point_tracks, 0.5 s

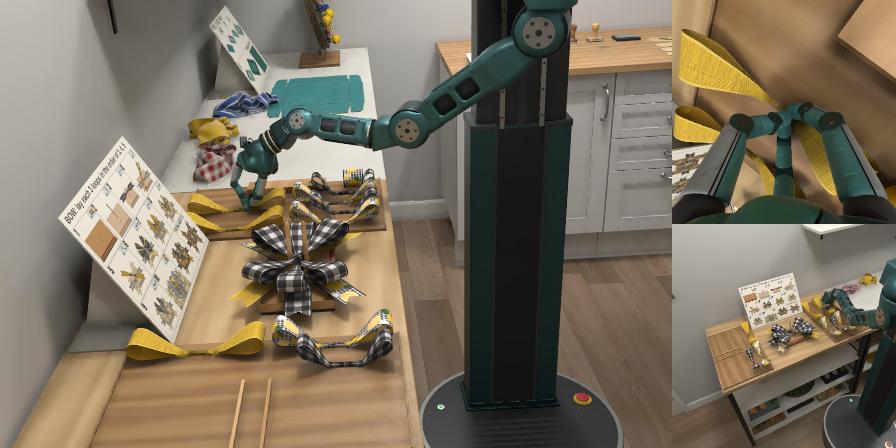R -219 -52 1897, -31 87 39, 95 27 16, 0, tips 0 0 148, 11 6 154, -10 6 154. Base. Camera 1633, -7 -90 -42
0: (258.3, 157.2, 1.850)
1: (240.9, 200.5, 1.895)
2: (248.8, 202.8, 1.898)
3: (0.000, 0.000, 0.148)
4: (0.011, 0.006, 0.154)
5: (-0.010, 0.006, 0.154)
base: (0.000, 0.000, 0.000)

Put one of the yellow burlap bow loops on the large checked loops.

0: (257.4, 150.5, 1.843)
1: (236.0, 193.1, 1.887)
2: (252.0, 197.6, 1.893)
3: (0.000, 0.011, 0.140)
4: (-0.018, -0.011, 0.131)
5: (0.019, -0.011, 0.131)
